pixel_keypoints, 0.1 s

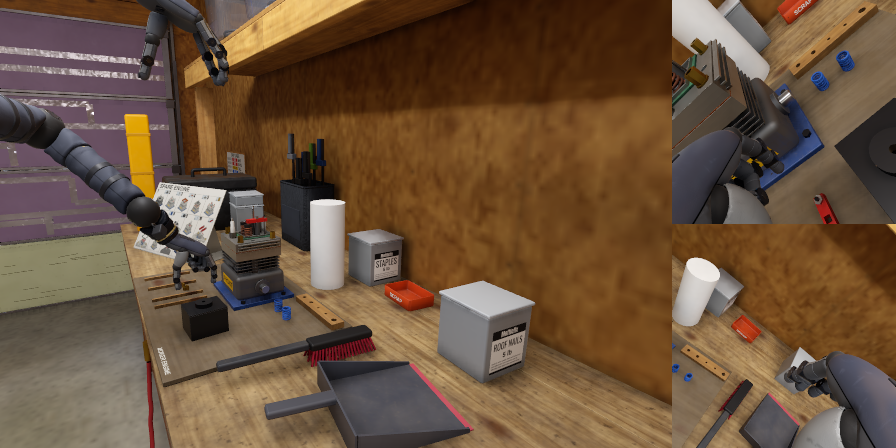R -255 -248 643, -1 97 23, 85 -12 52, 96, tips 15 -12 123, 21 106 124, 4 106 125, -13 107 122, -28 104 102. L -366 151 1012, -2 97 25, -85 12 -51, 49, tips 15 -3 125, 15 -90 126, 7 -43 71, -10 -41 62, -22 -40 56. Base. Camera 482, 1 -97 -23

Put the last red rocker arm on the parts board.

R341159500 L360489492348558494378552498t500500500i500500500m500500503r500499502l500500502 B500500500
